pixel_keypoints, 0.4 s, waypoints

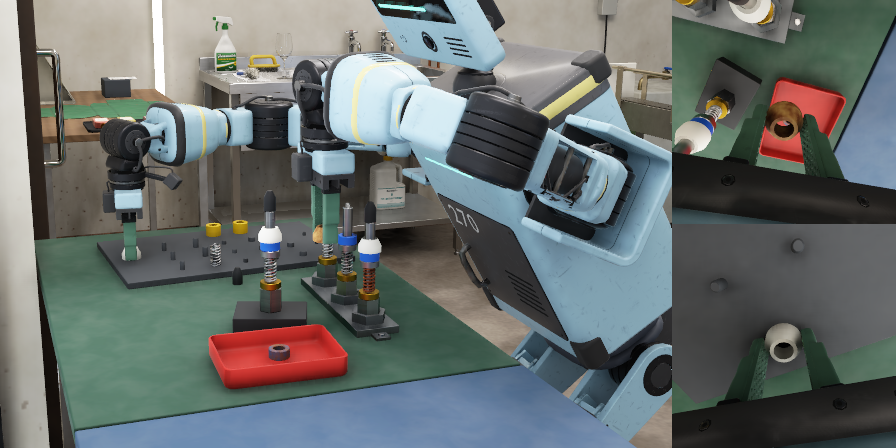R -380 49 1782, -1 97 26, 23 25 -94, 34. L -15 10 1365, -1 97 25, 34 24 -91, 34. Base. Camera 531, 1 -97 -25

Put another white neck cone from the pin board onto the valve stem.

R292444500295533497296543503 L477470464479600476475593454 B500500500
